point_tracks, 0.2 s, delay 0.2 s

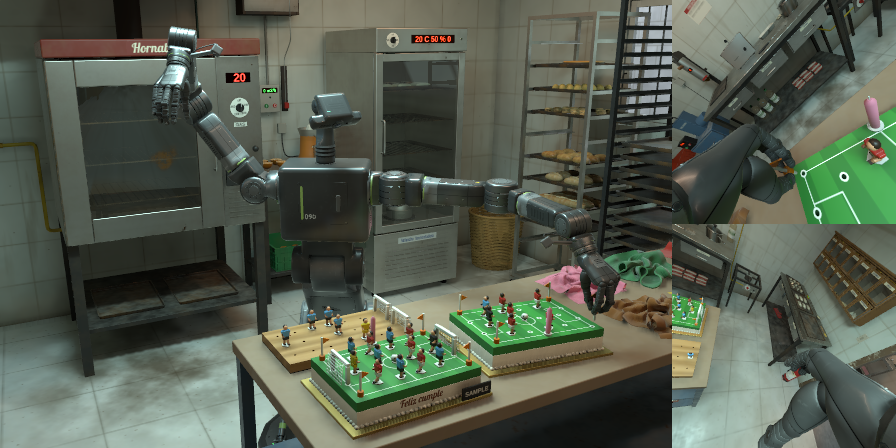R -413 -281 1668, 1 96 27, -12 27 -96, 96, tips 15 -12 123, 21 106 124, 4 106 125, -13 107 122, -28 104 102. L 656 213 1602, 7 95 29, -39 -24 89, 5, tips 15 -34 124, 24 -53 125, 6 -56 125, -11 -43 56, -22 -42 51. Base. Camera 756, -1 -96 -26
0: (174.9, 69.7, 1.636)
1: (186.1, 114.3, 1.723)
2: (170.2, 118.8, 1.612)
3: (0.015, -0.012, 0.123)
4: (0.021, 0.106, 0.124)
5: (0.004, 0.106, 0.125)
6: (-0.013, 0.107, 0.122)
7: (-0.028, 0.104, 0.102)
10: (596.5, 262.7, 1.566)
11: (590.4, 305.2, 1.613)
12: (597.8, 308.8, 1.590)
13: (0.015, -0.034, 0.124)
14: (0.024, -0.053, 0.125)
15: (0.006, -0.056, 0.125)
16: (-0.011, -0.043, 0.056)
17: (-0.022, -0.042, 0.051)
base: (0.000, 0.000, 0.000)

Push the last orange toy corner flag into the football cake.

0: (174.9, 69.7, 1.636)
1: (186.1, 114.2, 1.723)
2: (170.3, 118.8, 1.612)
10: (595.9, 263.4, 1.565)
11: (590.6, 306.3, 1.609)
12: (596.5, 309.1, 1.591)
13: (0.016, -0.042, 0.122)
14: (0.023, -0.049, 0.124)
15: (0.006, -0.052, 0.123)
